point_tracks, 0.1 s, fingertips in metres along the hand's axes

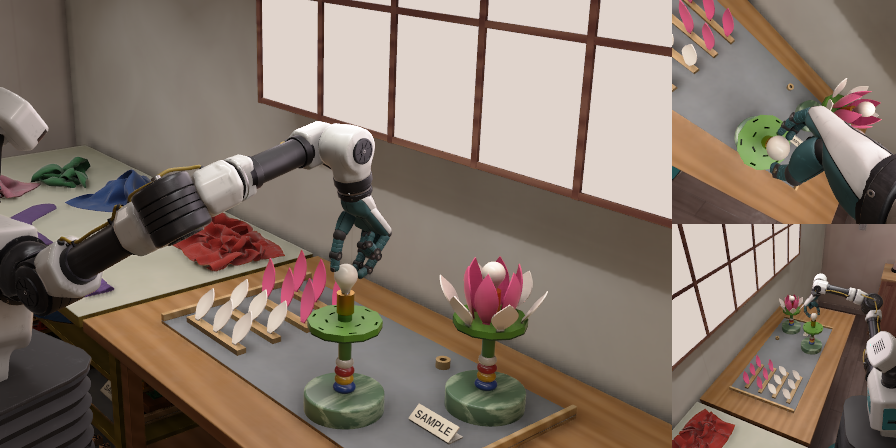R 19 75 1686, -31 95 4, 67 19 72, 45, tips 13 17 124, 25 77 126, 6 77 125, -10 43 56, -22 42 51. Base. Camera 915, 1 -94 -33
0: (367.4, 200.6, 1.681)
1: (333.5, 262.9, 1.662)
2: (358.1, 268.7, 1.709)
3 thumb: (0.013, 0.017, 0.124)
4 index: (0.025, 0.077, 0.126)
5 middle: (0.006, 0.077, 0.125)
6 ring: (-0.010, 0.043, 0.056)
7 little: (-0.022, 0.042, 0.051)
base: (0.000, 0.000, 0.000)

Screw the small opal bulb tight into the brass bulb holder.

0: (364.2, 181.6, 1.670)
1: (329.4, 244.7, 1.645)
2: (360.8, 251.3, 1.706)
3 thumb: (0.014, 0.009, 0.124)
4 index: (0.024, 0.088, 0.125)
5 middle: (0.006, 0.087, 0.125)
6 ring: (-0.010, 0.042, 0.060)
7 little: (-0.021, 0.040, 0.057)
